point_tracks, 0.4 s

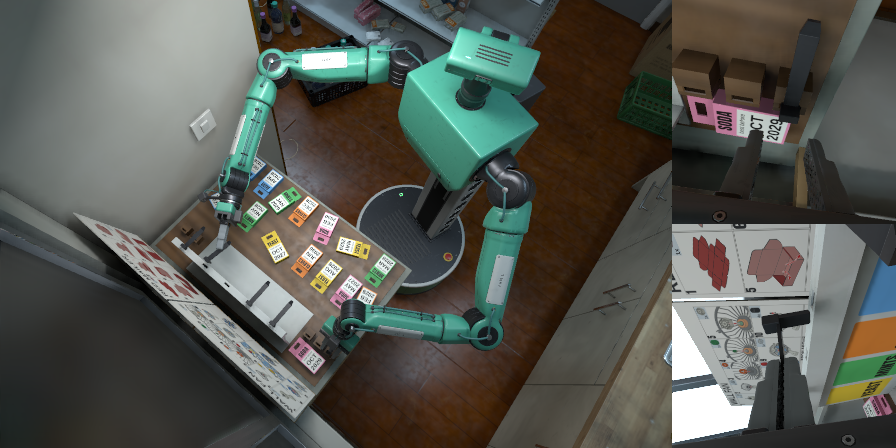R -346 65 1225, -16 96 -21, -5 21 98, 2. L -21 398 1293, -33 67 66, 77 59 -22, 34. Base. Camera 1441, 1 -36 -93
0: (228.0, 206.3, 1.251)
1: (218.7, 244.0, 1.214)
2: (220.3, 245.2, 1.236)
10: (341.3, 329.9, 1.214)
11: (335.1, 354.6, 1.288)
12: (321.9, 343.2, 1.299)
base: (0.000, 0.000, 0.000)

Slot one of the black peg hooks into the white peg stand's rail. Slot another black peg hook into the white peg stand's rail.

0: (214.7, 208.6, 1.267)
1: (210.0, 244.4, 1.214)
2: (211.9, 246.5, 1.233)
10: (341.3, 330.0, 1.214)
11: (335.2, 354.7, 1.287)
12: (321.9, 343.3, 1.299)
